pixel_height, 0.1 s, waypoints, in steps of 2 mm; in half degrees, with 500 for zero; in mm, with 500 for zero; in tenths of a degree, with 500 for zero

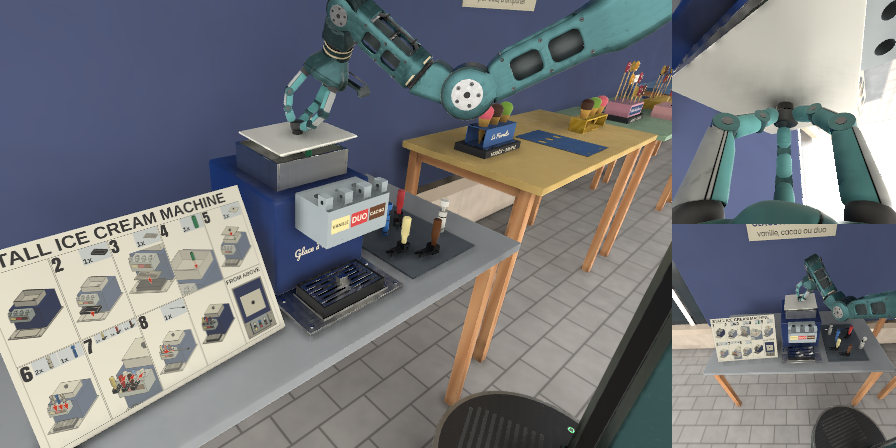R -66 230 893, -47 88 -9, -28 -24 -93, 20, tips 0 -16 151, 18 10 151, -16 9 152. Base. Camera 1312, 2 47 88, 100 -5 0

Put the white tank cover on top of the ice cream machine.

R293119538500502500486t501525485i468482477m526489483 B499500500
